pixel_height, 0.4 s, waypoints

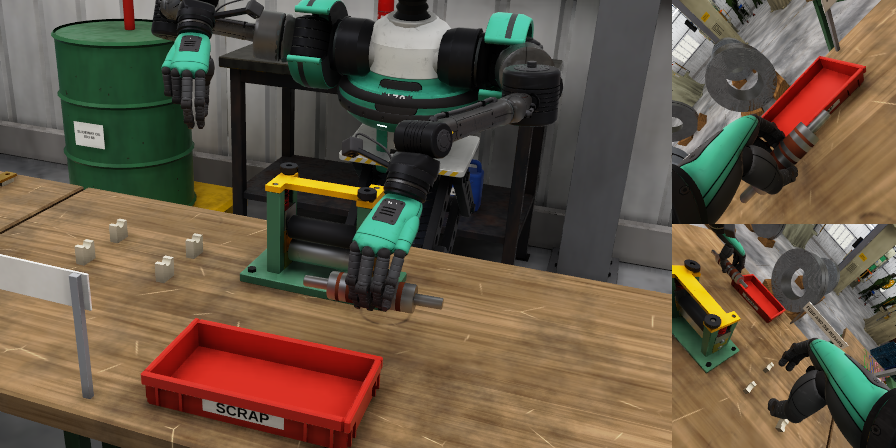R -222 387 1329, 1 100 -1, -5 -1 -100, 52, tips 14 13 124, 24 80 125, 7 80 125, -10 40 66, -22 39 60. L 66 524 965, 1 100 1, 51 -1 86, 32, tips 16 -25 124, 20 -73 126, 3 -70 125, -13 -68 122, -28 -86 109. Base. Camera 637, 1 40 92, 100 -3 0

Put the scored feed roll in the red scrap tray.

R199113251500500500499t499501500i500500500m500500500r500500500l500500500 L370286118500500500485t503463485i500518496m501512495r500506498 B515490500
